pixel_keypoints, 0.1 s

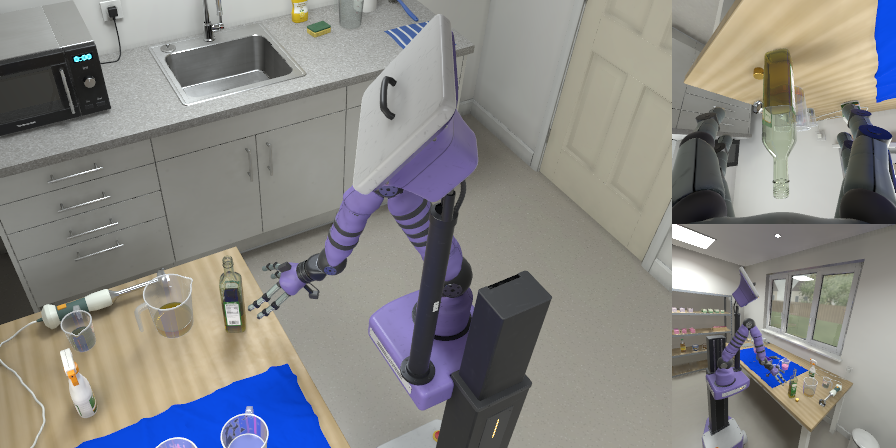R -201 186 1935, -76 37 53, -18 67 -72, 126, tips 18 -74 147, 18 74 147, -18 74 147, -18 -74 147. Camera 2458, 2 -73 -69

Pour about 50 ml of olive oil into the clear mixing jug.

R460579506437573506423631507t500500500i500500500m500500500r500500500
